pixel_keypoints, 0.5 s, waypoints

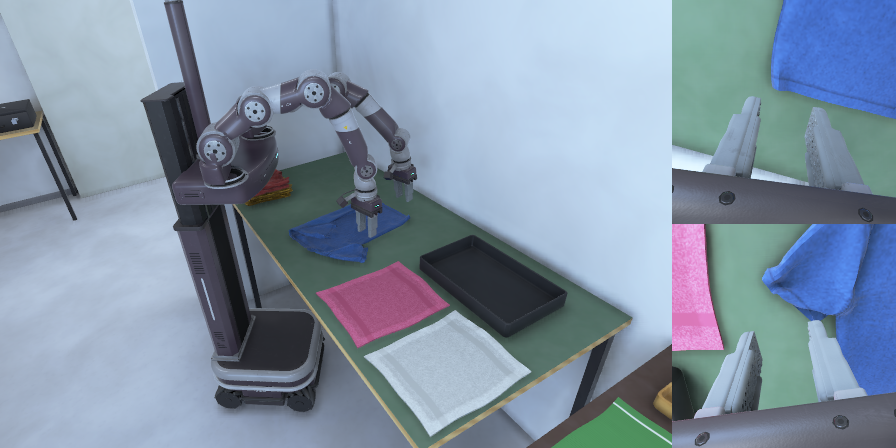R 101 19 1381, 6 85 52, -65 -36 67, 40. L 252 -105 1563, 16 80 58, -65 -35 68, 38. Base. Camera 1629, -7 -85 -52

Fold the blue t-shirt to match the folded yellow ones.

R525489513532541512521530512 L564437520562473518573482518 B500500500
